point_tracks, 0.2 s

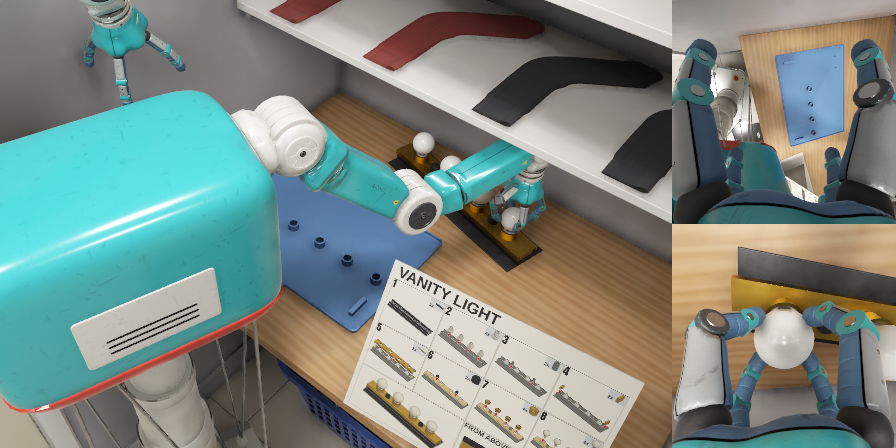R 380 -14 1476, -3 68 73, 1 -73 68, 47, tips 0 -30 123, 30 0 123, 0 30 123, -30 0 123. L -324 -258 1109, -2 36 93, 4 -93 36, 126, tips 0 73 123, 73 0 123, 0 -73 123, -73 0 123. Base. Camera 1157, 2 -68 -73
0: (525.8, 175.1, 1.388)
1: (515.6, 227.8, 1.453)
2: (510.3, 205.2, 1.499)
3: (0.000, -0.030, 0.123)
4: (0.030, 0.000, 0.123)
5: (0.000, 0.030, 0.123)
6: (-0.030, 0.000, 0.123)
10: (112.5, 14.7, 0.997)
11: (140.0, 24.6, 1.135)
12: (126.6, 101.9, 1.083)
13: (0.000, 0.073, 0.123)
14: (0.073, 0.000, 0.123)
15: (0.000, -0.073, 0.123)
16: (-0.073, 0.000, 0.123)
base: (0.000, 0.000, 0.000)

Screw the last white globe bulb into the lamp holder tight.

0: (525.1, 175.3, 1.390)
1: (510.3, 224.3, 1.461)
2: (514.3, 208.6, 1.493)
3: (0.000, -0.016, 0.118)
4: (0.009, 0.000, 0.115)
5: (0.000, 0.010, 0.115)
6: (-0.010, 0.000, 0.115)
10: (112.5, 14.5, 0.998)
11: (140.0, 24.6, 1.136)
12: (126.6, 101.8, 1.083)
